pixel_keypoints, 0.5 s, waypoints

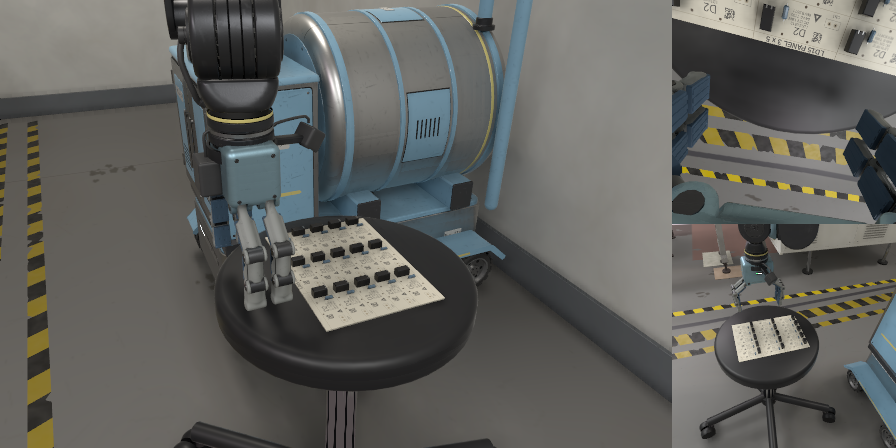R -96 52 603, -2 88 48, 42 44 -79, 120. Camera 857, 2 -88 -48

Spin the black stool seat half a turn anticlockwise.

R411460520
